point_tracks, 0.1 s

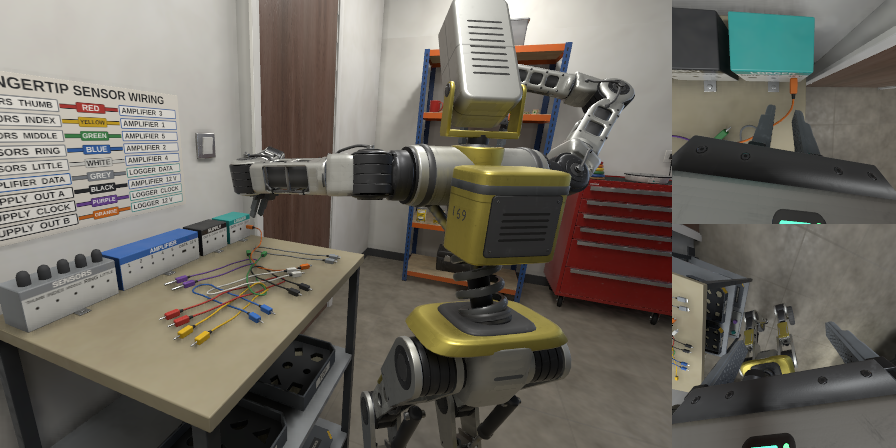R 418 -212 966, -4 96 26, 98 -1 20, 110. L -274 -39 1159, -35 82 45, 56 -20 80, 25. Base. Camera 388, 4 -96 -27
0: (486.4, 105.5, 0.934)
1: (459.3, 148.7, 0.953)
2: (499.5, 150.1, 0.979)
10: (265.0, 181.4, 1.105)
11: (260.7, 210.6, 1.177)
12: (251.1, 212.9, 1.141)
base: (0.000, 0.000, 0.000)

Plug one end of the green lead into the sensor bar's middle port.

0: (486.4, 105.4, 0.934)
1: (459.3, 148.7, 0.953)
2: (499.6, 150.1, 0.979)
10: (262.8, 183.3, 1.058)
11: (263.2, 213.9, 1.134)
12: (251.0, 215.6, 1.105)
